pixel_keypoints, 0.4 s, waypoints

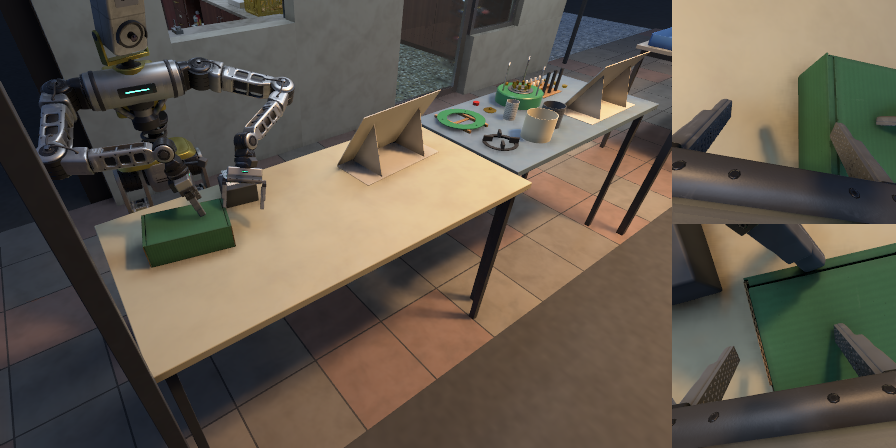R -447 -66 1344, 30 73 62, 37 51 -78, 105. L -303 -62 1351, -4 100 1, -96 -3 -27, 110. Base. Camera 881, -1 -78 -62

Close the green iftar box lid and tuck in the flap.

R345428502362458500366484507 L409418502386472503429474504 B500500500
